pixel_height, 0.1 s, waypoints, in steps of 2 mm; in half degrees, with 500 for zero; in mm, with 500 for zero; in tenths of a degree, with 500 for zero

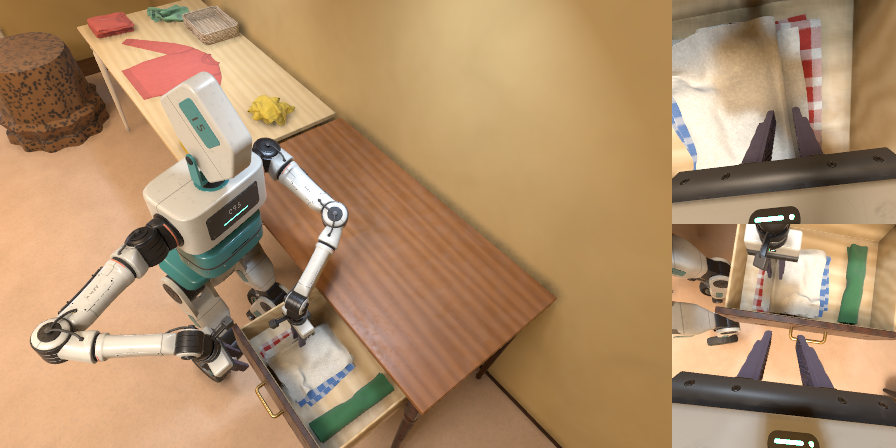R -236 1236 513, 29 93 23, 60 1 -80, 40. L -81 1481 694, 0 100 0, -60 0 80, 28. Base. Camera 2118, 3 77 64, 100 -3 0

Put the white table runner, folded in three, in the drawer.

R239359441 L298339317499500500500 B500500500
